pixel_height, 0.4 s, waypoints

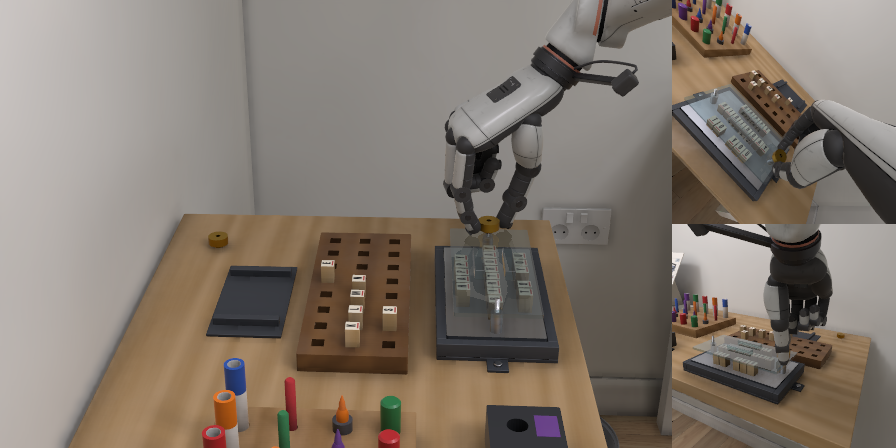R 187 564 1155, -1 100 1, -98 -1 -18, 9, tips 18 45 177, 24 88 179, 9 63 102, -14 58 90, -31 57 81. Base. Camera 642, -1 44 90, 100 2 0

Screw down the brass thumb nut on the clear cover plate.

R488216078500500500508t503495500i499506500m500500499r500500500l500500500 B500500500
